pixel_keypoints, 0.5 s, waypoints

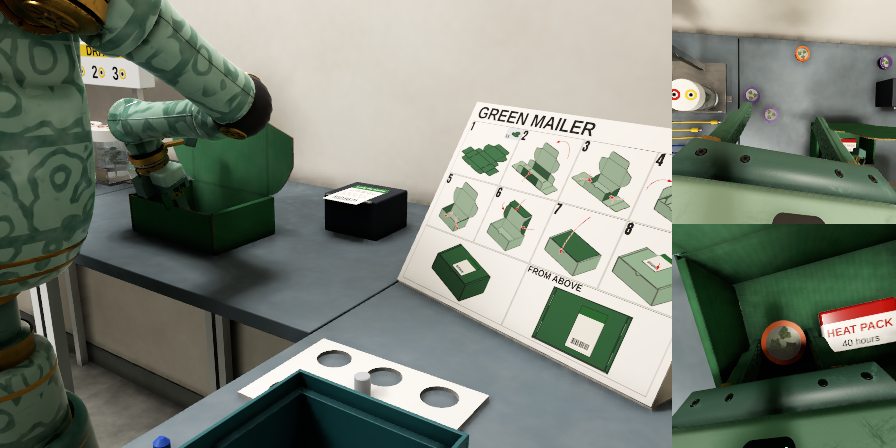R -310 -10 1266, 21 82 54, 79 19 -59, 61. L -394 -365 1402, 33 77 55, 67 22 -71, 86. Base. Camera 392, -1 -95 -30

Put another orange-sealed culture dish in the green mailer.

R314386490322462492352474489 L288163500
